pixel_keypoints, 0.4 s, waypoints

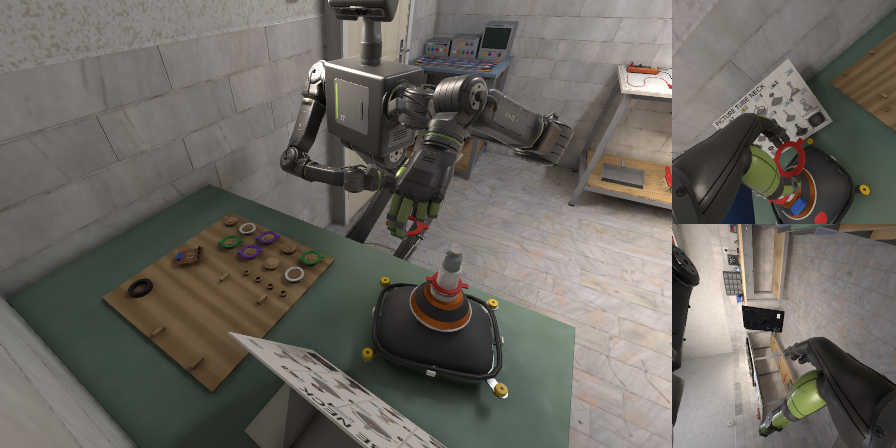R 275 -168 968, 79 -59 16, 61 79 -8, 96, tips 15 -12 123, 21 106 124, 4 106 125, -13 107 122, -28 104 102. L 130 -3 568, 1 79 61, 59 -50 64, 50, tips 15 -13 124, 24 -79 125, 6 -78 125, -10 -42 58, -22 -41 53. Base. Camera 650, -3 -78 -62

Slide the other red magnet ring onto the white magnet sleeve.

R558451500576396500599439500t500500500 L637427419625509422612533438t501493499i499503500m500503500r500500500l500500500 B500500500
